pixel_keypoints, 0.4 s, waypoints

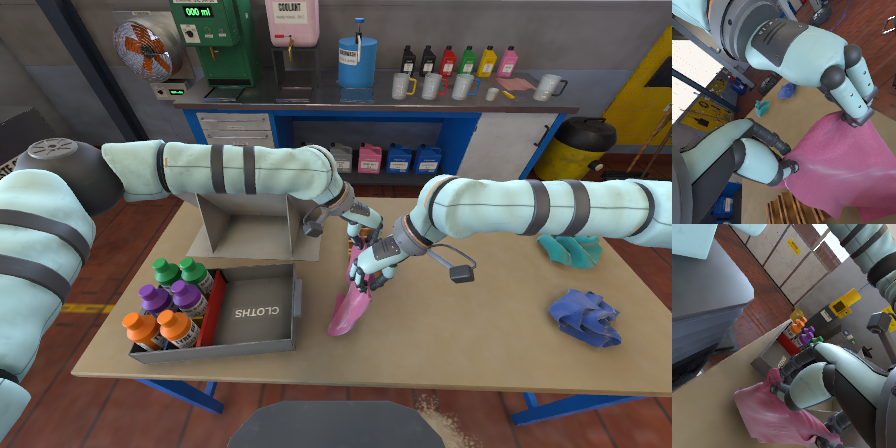R 64 111 460, 0 69 73, -100 6 -5, 0, tips 16 37 102, 18 50 105, 5 48 105. L 56 43 525, 0 69 72, -100 6 -5, 0, tips 15 -35 103, 18 -48 106, 1 -45 105. Base. Head 0 45. Camera 1504, 0 -69 -72

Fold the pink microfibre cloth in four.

R529496418528568434518570434t502528483i498476488m500489494 L519432430511507441521506441t503468481i497527485m504512494 B500500500
